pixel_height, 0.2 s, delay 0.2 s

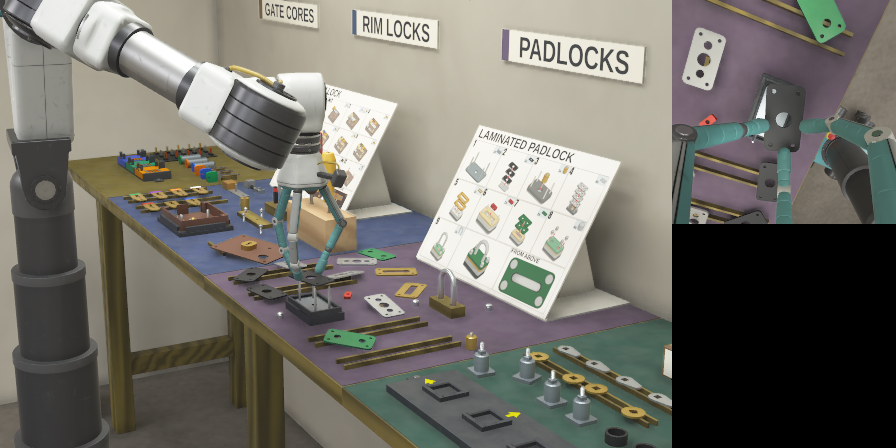R -60 547 1710, -1 100 0, -96 -1 -29, 34, tips 0 -25 198, 21 14 198, -17 10 197. Base. Camera 628, 0 26 96, 100 1 0

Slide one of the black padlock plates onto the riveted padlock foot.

R302267082499528501485t500502499i497496499m500499500
